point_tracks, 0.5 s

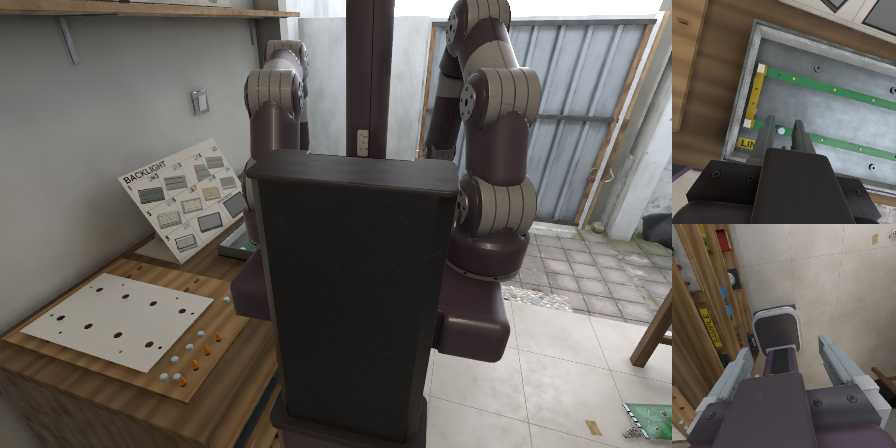R 242 22 930, 1 87 50, 97 11 -22, 94. L -186 -6 1092, -38 75 54, 24 -49 84, 26. Base. Camera 637, -1 -87 -50
0: (432.3, 190.0, 0.870)
1: (404.9, 229.0, 0.943)
2: (449.1, 234.0, 0.917)
10: (287.1, 190.3, 1.027)
11: (278.0, 217.6, 1.112)
12: (272.3, 224.8, 1.073)
base: (0.000, 0.000, 0.000)

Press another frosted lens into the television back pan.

0: (433.0, 190.0, 0.873)
1: (405.5, 228.9, 0.945)
2: (449.7, 234.0, 0.920)
10: (288.0, 190.1, 1.029)
11: (278.8, 217.4, 1.114)
12: (273.1, 224.5, 1.075)
base: (0.095, -0.045, 0.256)
